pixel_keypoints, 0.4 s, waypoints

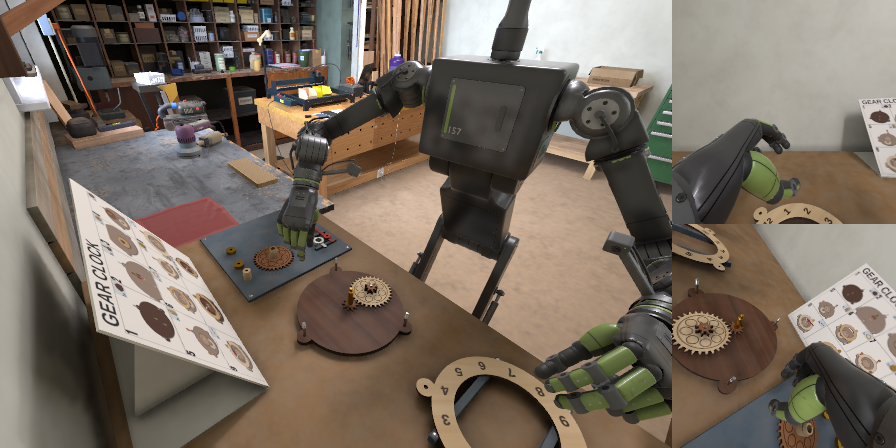R -69 57 714, -1 84 53, -26 51 -82, 22, tips 15 21 125, 15 73 126, 7 43 74, -10 40 66, -22 39 59. L 251 179 358, -82 52 24, 33 8 94, 45, tips 15 -17 124, 24 -77 125, 7 -77 125, -10 -40 66, -21 -39 60. Base. Camera 1362, 2 -84 -54

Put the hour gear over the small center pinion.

R431456557439516547433527557t500500500i500500500m500500500r500500500l501500500 L827662500708716495725747507t500500500i500501500m500500500r500500500l500500501 B500500500
